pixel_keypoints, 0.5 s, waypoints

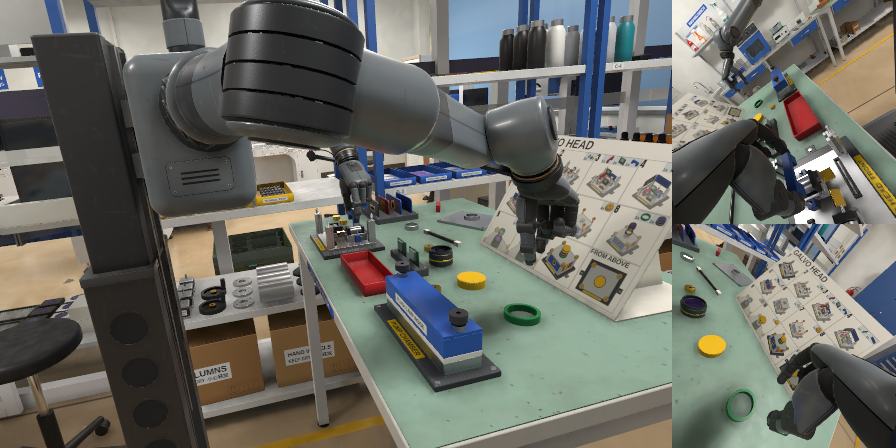R 318 40 656, 8 96 27, 76 -23 61, 23, tips 17 19 124, 26 73 125, 6 44 75, -13 40 67. L 51 -31 1107, 9 96 26, -39 -20 90, 33, tips 18 -11 124, 26 -77 125, 6 -45 64, -14 -43 57. Base. Camera 377, -8 -96 -28

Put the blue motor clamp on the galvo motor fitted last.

R704424499695542502705532497t500500500i500500500m500500499r500500500 L515421504516485499521490511t504465492i497534489m500500500r500500500 B500500500
